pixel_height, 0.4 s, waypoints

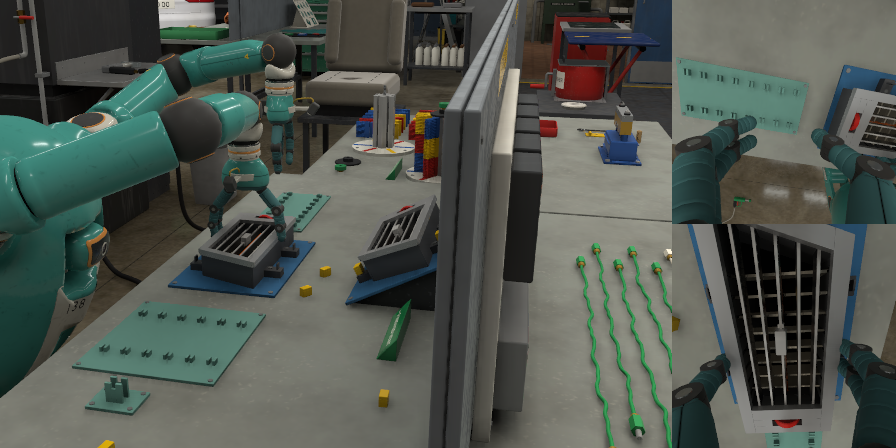R -167 492 1400, 1 100 2, -97 1 23, 113, tips 0 -66 146, 12 64 147, -12 64 147. L -117 411 1621, 0 100 0, -10 0 -99, 60, tips 0 39 145, 12 -38 147, -12 -38 147. Base. Camera 554, 0 32 95, 100 0 0

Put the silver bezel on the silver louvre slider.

R247230063499500500485t500551498i500462501m500461501 L281161143500500500501t500500500i500500500m500500500
